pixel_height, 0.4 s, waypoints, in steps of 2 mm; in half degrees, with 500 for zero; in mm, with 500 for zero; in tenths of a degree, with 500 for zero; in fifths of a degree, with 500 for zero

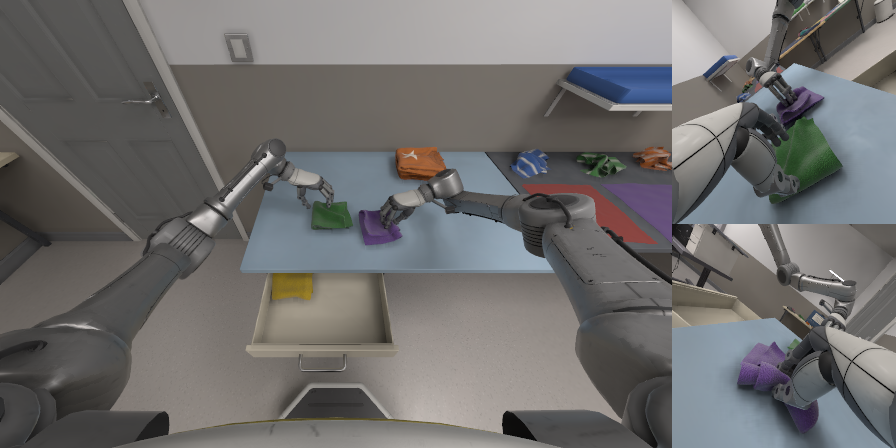R 184 595 533, -40 91 -8, -90 -41 -17, 7, tips 16 34 135, 26 56 136, 7 59 136, -12 55 133. L -65 552 585, 20 98 0, -98 20 -1, 57, tips 13 -15 134, 25 -88 135, 6 -87 135, -11 -88 131. Base. Head 0 48. Camera 1382, 0 75 67, 100 0 0

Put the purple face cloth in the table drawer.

R387218406500500500493t503524492i496488494m499491497r500497498 L317203415500500500501t500500500i500500500m500500500r500500500 B499500500
